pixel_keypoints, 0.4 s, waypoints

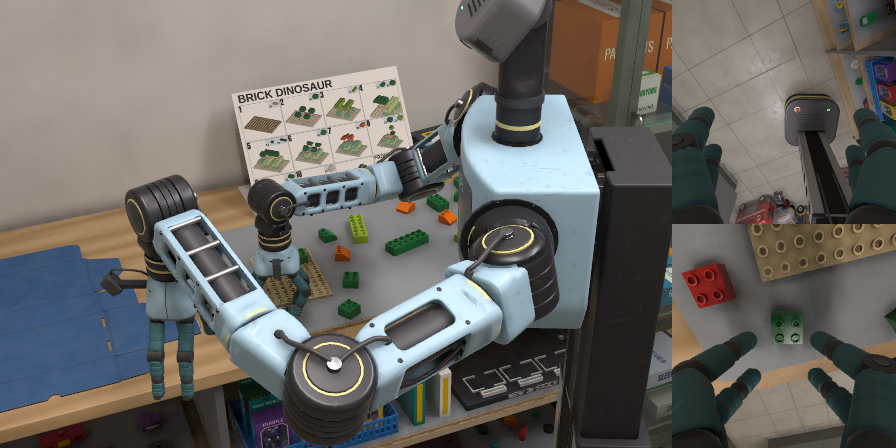R -105 153 1675, 4 87 49, 100 -7 5, 44, tips 19 -30 131, 19 30 131, -19 30 131, -19 -29 131. L -197 173 1166, 4 87 49, 9 -49 87, 112, tips 19 66 131, 19 -66 131, -19 -66 131, -19 66 131. Base. Camera 1012, -4 -87 -49

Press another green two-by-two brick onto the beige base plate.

R442555508433637508461634507t500508499i500490498m500490498r500510498 L337580500 B500500500
